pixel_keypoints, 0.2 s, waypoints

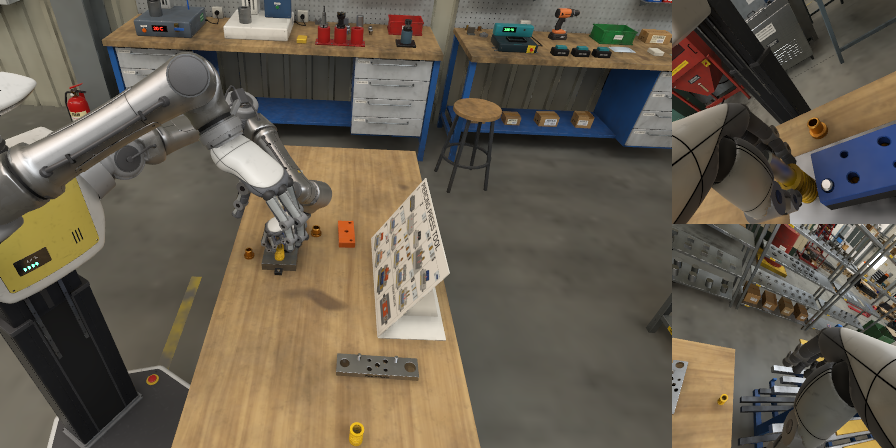R -108 -3 727, -4 78 63, 85 36 -39, 104, tips 9 -10 133, 25 112 135, 7 113 135, -11 113 131. L -180 71 1416, -6 77 64, 97 -10 22, 23, tips 15 -29 134, 25 -69 136, 7 -68 135, -11 -47 60. Base. Camera 1031, 3 -78 -63

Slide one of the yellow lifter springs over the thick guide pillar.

R428400500404476500464516500 L442488500447531499437533501t500493498i500506498m500502499r500501500 B500500500
